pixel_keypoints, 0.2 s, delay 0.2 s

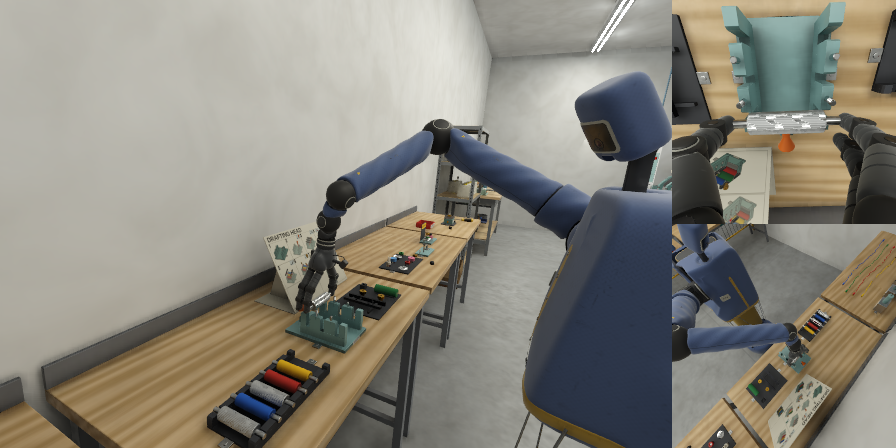R -57 243 1132, -13 96 25, -56 14 -82, 134, tips 0 -76 178, 15 80 177, -15 81 179. Base. Camera 1455, 5 -98 -21

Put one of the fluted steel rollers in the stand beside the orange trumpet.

R486558502494599496469619508t500518502i500474503m500500500 B500500500
